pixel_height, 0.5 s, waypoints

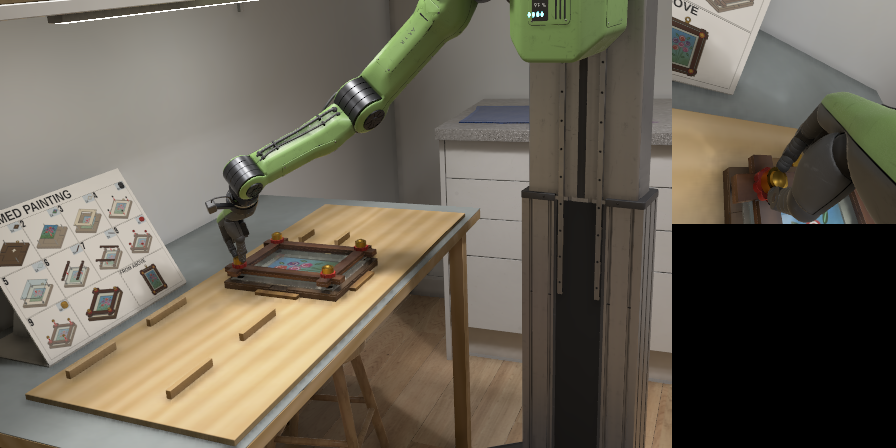R -254 565 1619, 10 99 6, -50 0 87, 8, tips 13 31 123, 16 62 125, 7 45 63, -10 43 56. Base. Camera 648, -2 30 95, 100 7 0

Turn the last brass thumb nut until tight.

R237254082499509501492t505504499i499496499m500499504r500499504 B500500500
